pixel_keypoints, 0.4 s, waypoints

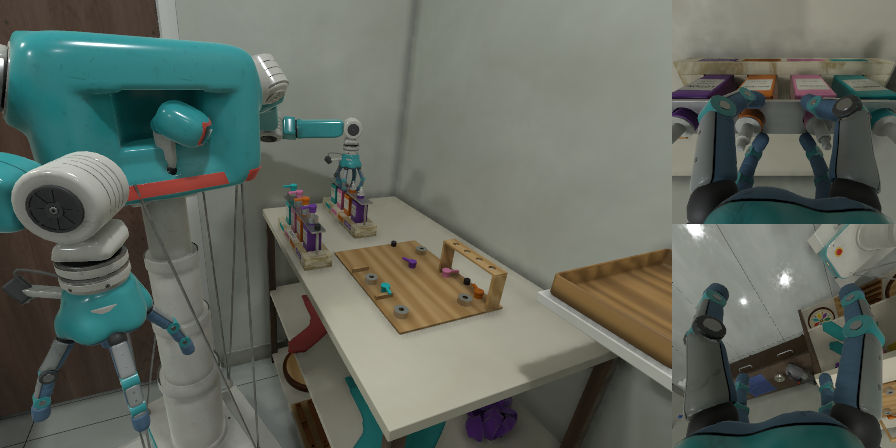R -241 170 409, -4 92 40, 75 -23 61, 126, tips 0 -73 123, 72 0 123, 0 72 123, -72 0 123. L 48 -140 1358, -4 92 40, -92 -19 35, 51, tips 0 31 123, 34 0 123, 0 -34 123, -34 0 123. Base. Camera 542, 4 -92 -40

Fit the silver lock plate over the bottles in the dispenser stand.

R264588500t500500500i500500500m500500500r500500500 L514400503505445501519448505t500485495i476500491m500523491r523500491 B500500500
